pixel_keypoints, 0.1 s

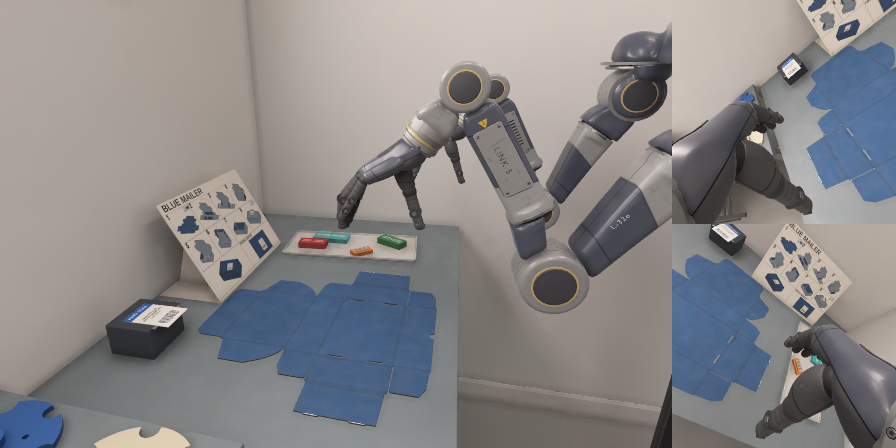R 248 -114 1055, 3 94 35, -96 -7 26, 96, tips 15 -12 123, 21 106 124, 4 106 125, -13 107 122, -28 104 102. L 77 -7 699, 3 94 35, 96 7 -26, 96, tips 15 12 123, 21 -106 124, 4 -106 125, -13 -107 122, -28 -104 102. Base. Camera 1388, -3 -94 -35

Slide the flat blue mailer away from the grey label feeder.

R595367511618440510570438511 L540401512576512510507506510 B500500500
